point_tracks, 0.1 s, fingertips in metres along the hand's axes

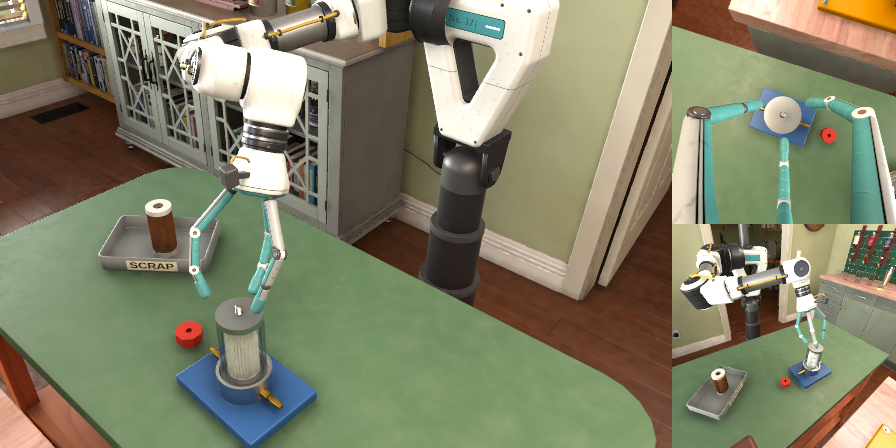R -133 97 824, -19 96 19, -64 -26 72, 74, tips 0 -44 199, 38 21 199, -37 22 199. Camera 744, 2 -83 -56
0: (252.3, 208.8, 0.802)
1: (256.9, 305.5, 0.790)
2: (221.1, 281.6, 0.858)
3 thumb: (0.000, -0.044, 0.199)
4 index: (0.038, 0.021, 0.199)
5 middle: (-0.037, 0.022, 0.199)

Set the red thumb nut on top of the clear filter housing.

0: (239.6, 189.3, 0.793)
1: (251.0, 286.0, 0.792)
2: (207.5, 262.6, 0.851)
3 thumb: (0.000, -0.045, 0.200)
4 index: (0.039, 0.022, 0.199)
5 middle: (-0.038, 0.022, 0.199)
